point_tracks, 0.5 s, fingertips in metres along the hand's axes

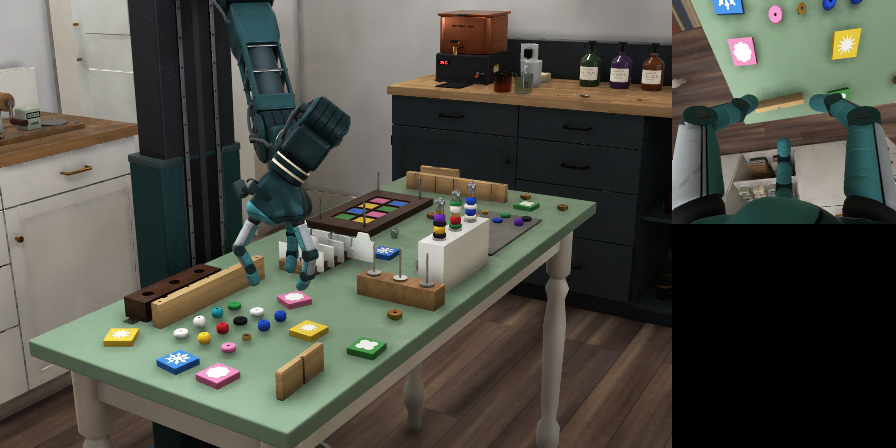R -84 77 1328, 1 95 31, 96 -10 26, 69, tips 0 -43 153, 37 21 153, -37 21 153. Base. Camera 644, -2 -95 -30
0: (278.6, 198.4, 1.291)
1: (252.8, 275.8, 1.317)
2: (308.8, 269.5, 1.340)
3 thumb: (0.000, -0.043, 0.153)
4 index: (0.037, 0.021, 0.153)
5 middle: (-0.037, 0.021, 0.153)
base: (0.000, 0.000, 0.000)

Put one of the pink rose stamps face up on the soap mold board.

0: (272.9, 195.2, 1.294)
1: (247.6, 272.7, 1.319)
2: (303.7, 266.3, 1.342)
4 index: (0.037, 0.022, 0.153)
5 middle: (-0.037, 0.022, 0.153)
base: (0.002, 0.000, 0.007)
